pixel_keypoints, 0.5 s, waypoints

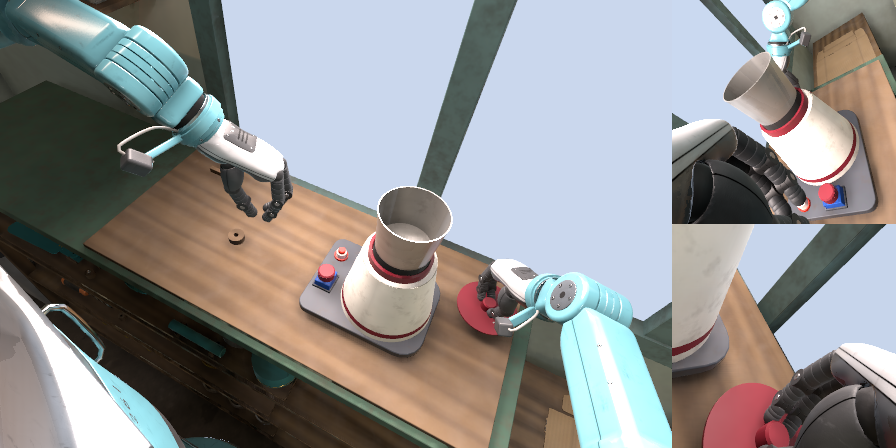R 270 139 691, -6 62 78, -5 -79 62, 16, tips 15 31 124, 24 62 125, 6 62 125. L -108 -21 559, -6 65 76, -100 0 -8, 6, tips 15 -36 124, 24 -58 125, 6 -57 125. Base. Camera 657, 7 -64 -76

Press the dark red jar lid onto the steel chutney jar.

R723477322685562354680545343t501513496i499493498m500493497 L415375500412477500435477500t500500500i500500501m500500500 B500500500
